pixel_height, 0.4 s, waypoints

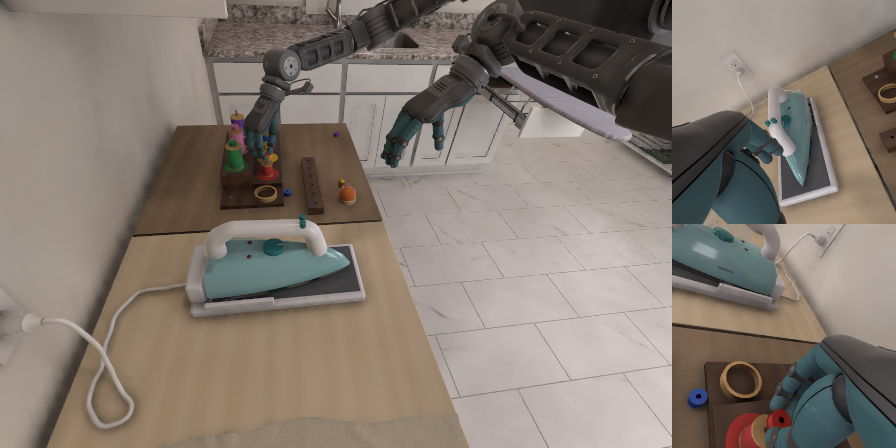R -160 474 781, -1 100 -2, -50 -2 -86, 14, tips 16 32 124, 24 60 125, 6 61 125, -10 42 59. L 165 313 554, 0 100 0, 91 0 41, 96, tips 15 12 123, 21 -106 124, 4 -106 125, -13 -107 122. Base. Camera 567, 4 68 73, 100 -6 0

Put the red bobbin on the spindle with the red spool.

R265154086500500500486t502520493i499491497m499491496r500500498 L413149255t500500500 B500500500
